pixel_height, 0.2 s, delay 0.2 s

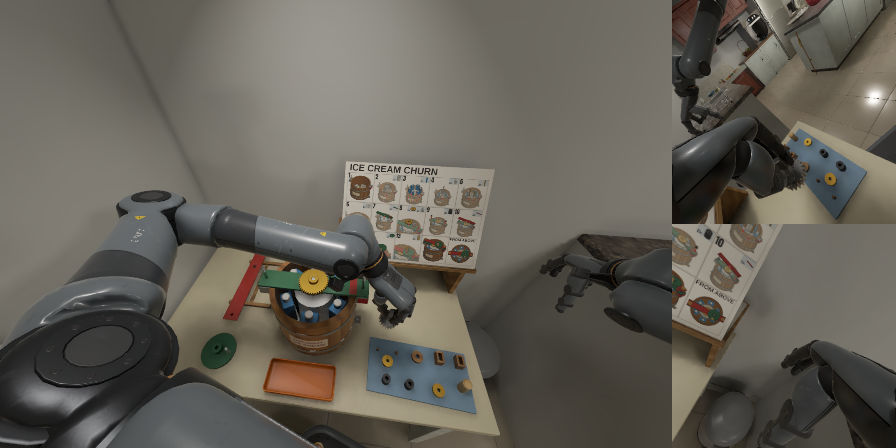R 535 482 299, 0 100 0, 39 0 92, 89, tips 17 -6 123, 28 99 125, 6 99 125, -13 40 67. L 124 504 243, 2 100 0, -88 2 47, 1, tips 15 -37 123, 24 -58 126, 6 -51 122, -14 -42 56. Base. Camera 746, 0 67 74, 100 0 0

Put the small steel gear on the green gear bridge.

R555287264500500500501t500499500i500499500m500500500r500500499 L348284261499497500499t504484495i499514495m500502499r500500500 B500500500
